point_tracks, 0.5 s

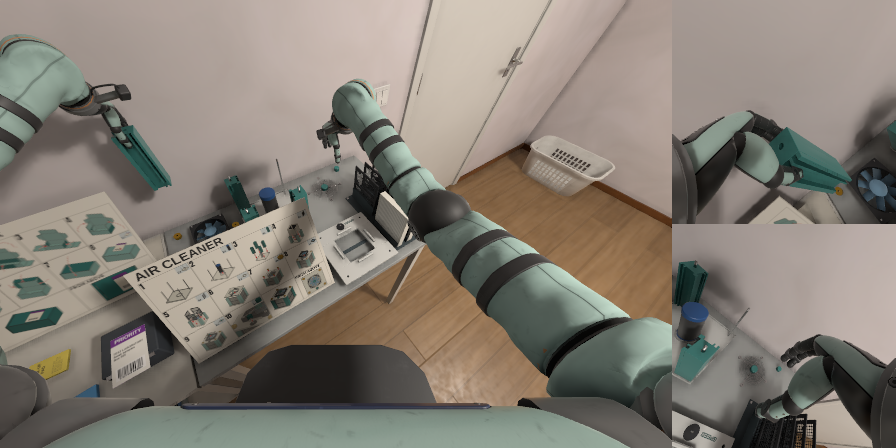R -12 -207 665, 1 61 80, -40 -73 56, 64, tips 13 1 104, 18 77 106, 4 78 105. L -499 -204 556, 0 61 79, 55 66 -51, 32, tips 11 -17 104, 19 -61 105, 4 -62 105. Base. Head 0 52. Camera 706, 0 -61 -79
0: (329.8, 109.0, 0.570)
1: (336.8, 159.1, 0.642)
2: (325.4, 142.9, 0.688)
3: (0.013, 0.001, 0.104)
4: (0.018, 0.077, 0.106)
5: (0.004, 0.078, 0.105)
10: (83.5, 83.4, 0.460)
11: (127.8, 143.0, 0.543)
12: (125.8, 132.7, 0.569)
13: (0.011, -0.017, 0.104)
14: (0.019, -0.061, 0.105)
15: (0.004, -0.062, 0.105)
base: (0.000, 0.000, 0.000)
head: (-0.001, 0.899)

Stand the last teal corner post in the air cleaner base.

0: (329.8, 109.1, 0.569)
1: (336.8, 159.2, 0.641)
2: (325.4, 142.9, 0.688)
3: (0.013, 0.001, 0.105)
4: (0.018, 0.078, 0.106)
10: (83.5, 83.5, 0.461)
11: (127.5, 141.6, 0.546)
12: (126.0, 134.1, 0.565)
13: (0.014, -0.045, 0.094)
14: (0.018, -0.046, 0.101)
15: (0.003, -0.050, 0.102)
base: (0.024, -0.036, -0.001)
head: (-0.001, 0.897)
